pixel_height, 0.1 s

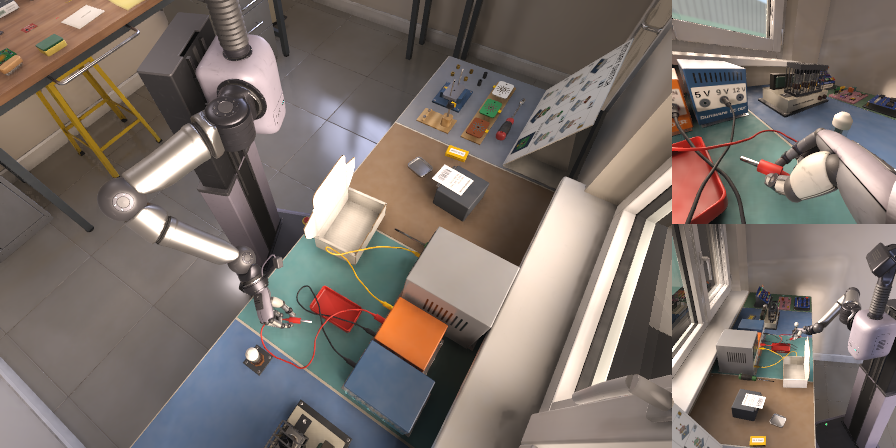R -159 968 290, 66 74 -10, -14 0 -99, 3, tips 13 29 104, 13 52 105, 5 37 55, -9 34 50. Base. Camera 1003, -4 86 51, 100 4 0

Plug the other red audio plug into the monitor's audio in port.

R290315070496507498497t500507498i501493498m500500499r500501499 B500500500
